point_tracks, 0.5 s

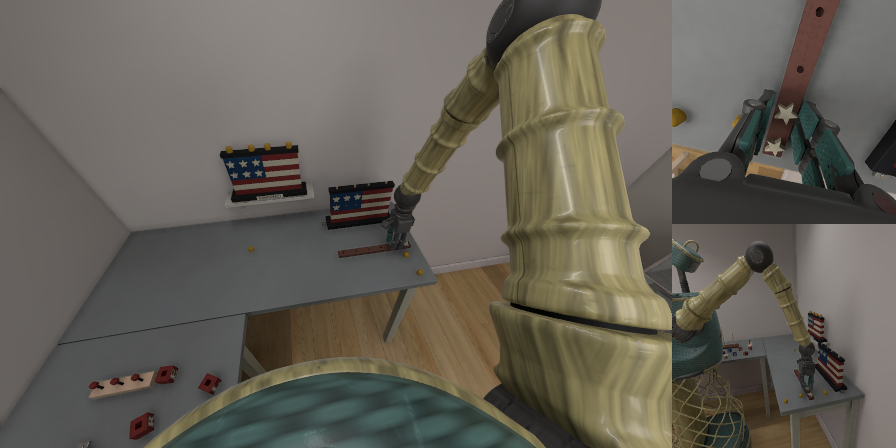R 240 71 913, 0 73 69, -18 -68 72, 31. Base. Head -12 44. Camera 726, 0 -72 -69
0: (399.7, 218.7, 0.831)
1: (396.2, 245.2, 0.895)
2: (391.6, 236.0, 0.932)
base: (0.000, 0.000, 0.000)
head: (-0.203, 0.764)

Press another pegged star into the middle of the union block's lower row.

0: (399.3, 220.6, 0.836)
1: (395.9, 246.8, 0.900)
2: (391.2, 237.6, 0.937)
